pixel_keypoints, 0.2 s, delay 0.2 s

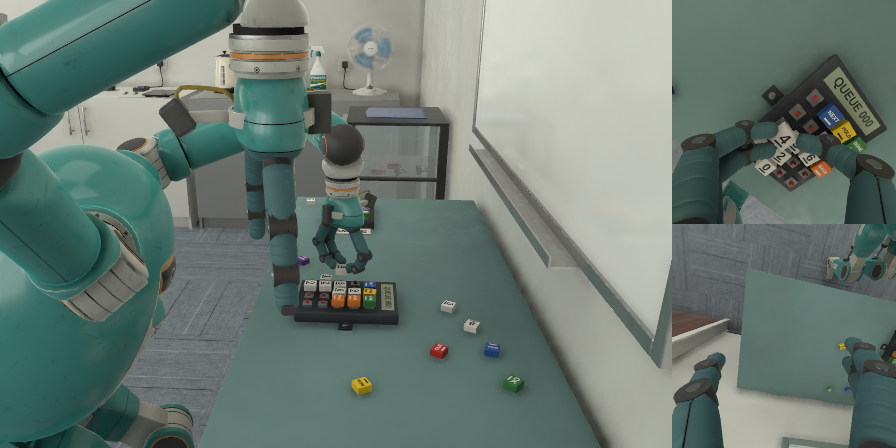R -50 25 495, 0 94 35, -19 -34 92, 126, tips 0 -75 146, 12 74 147, -12 74 147. L 12 83 1089, 0 94 35, 66 26 -70, 18, tips 0 20 130, 12 -14 131, -12 -15 131. Base. Camera 512, 0 -94 -35

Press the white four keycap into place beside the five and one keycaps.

R435329500t500500500i500500500m500500500 L505481504510574509501569499t500495498i500504498m500504498 B500500500
